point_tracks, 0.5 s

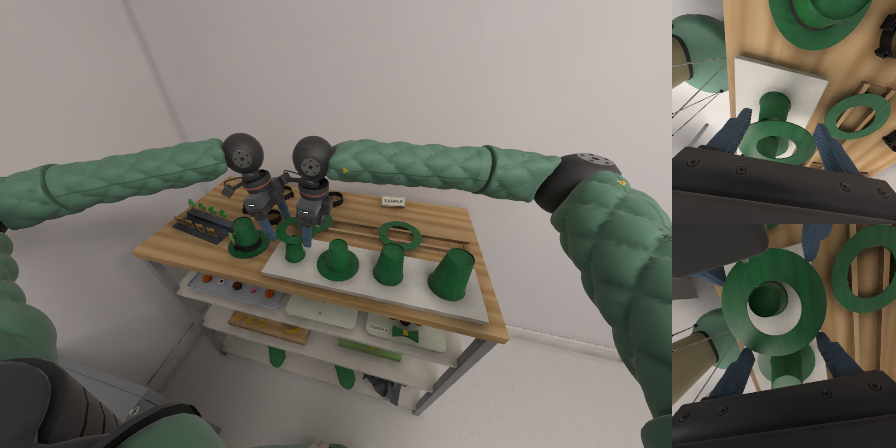R -61 20 603, -7 75 65, 25 -62 74, 80. L -156 4 623, 25 77 58, 24 -63 74, 81. Base. Head 14 39. Camera 519, 0 -77 -64
0: (312.5, 192.8, 0.525)
1: (305.7, 243.1, 0.566)
2: (318.0, 218.9, 0.641)
10: (259.8, 187.1, 0.553)
11: (286.3, 213.7, 0.660)
12: (270.8, 236.8, 0.586)
base: (0.000, 0.000, 0.000)
head: (0.249, 0.687)

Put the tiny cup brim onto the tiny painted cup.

0: (307.6, 201.2, 0.530)
1: (300.8, 250.2, 0.572)
2: (313.3, 225.7, 0.646)
10: (256.8, 195.2, 0.559)
11: (283.5, 220.7, 0.665)
12: (267.8, 244.0, 0.591)
base: (0.000, 0.000, 0.001)
head: (0.251, 0.688)
